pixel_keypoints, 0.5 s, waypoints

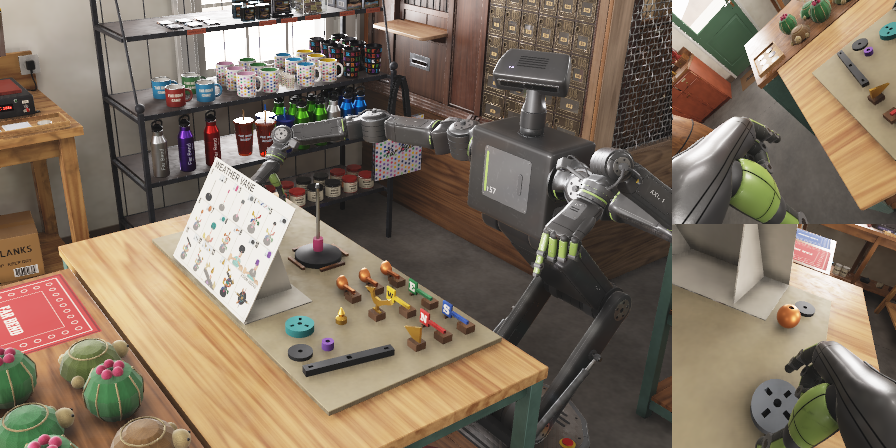R -204 -56 2372, 21 97 12, -83 24 -50, 57, tips 15 -2 124, 15 96 126, 7 44 74, -10 40 66, -21 39 59. L 446 80 1558, 0 90 43, 83 -24 50, 72, tips 15 12 123, 15 -106 124, 6 -43 74, -10 -40 66, -22 -39 60. Base. Camera 1008, 0 -91 -42

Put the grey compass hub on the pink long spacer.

R424424504442477503424485505t500509500i500493500m500500499r500500500l500500500 L726477500733550499704566501t500500500i500500500m500500501r500500500l500500500 B500500500
